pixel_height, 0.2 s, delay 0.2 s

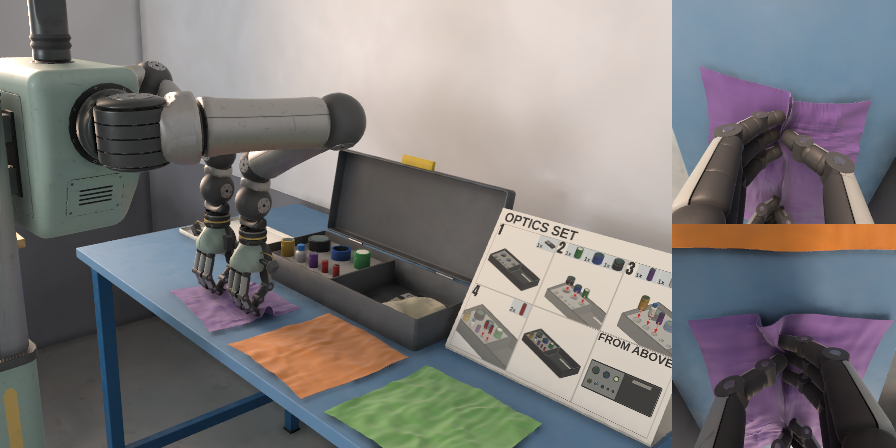R -170 629 1392, -3 100 -2, -76 -3 -65, 0, tips 0 -6 142, 23 4 144, 0 11 147, -23 4 145. L -263 630 1502, -2 100 -3, 76 4 65, 0, tips 0 6 142, 23 -8 145, 0 -11 146, -23 -7 145. Base. Camera 647, 1 30 95, 100 -2 0

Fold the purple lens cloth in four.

R249303021502500497508t500491503i500510502m500502499r500509502 L216283020502500498506t500508503i500494501m500498500r500494501 B500500500
